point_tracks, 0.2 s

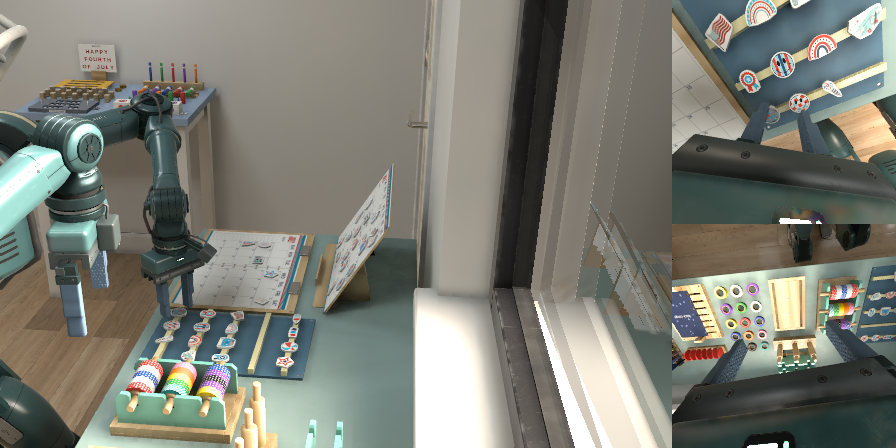R -311 97 996, -2 91 41, -5 -41 91, 110. L -304 155 1510, -1 91 41, -68 29 -67, 41. Base. Camera 795, 2 -91 -41
0: (76.6, 212.7, 0.947)
1: (74.8, 327.6, 0.937)
2: (99.3, 276.2, 1.055)
10: (171.0, 247.6, 1.460)
11: (162.1, 310.1, 1.489)
12: (188.4, 298.5, 1.530)
base: (0.000, 0.000, 0.000)

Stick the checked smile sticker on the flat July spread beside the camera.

0: (76.6, 213.0, 0.947)
1: (74.8, 328.0, 0.937)
2: (99.3, 276.4, 1.055)
10: (164.8, 253.8, 1.442)
11: (155.8, 317.0, 1.470)
12: (182.4, 305.2, 1.512)
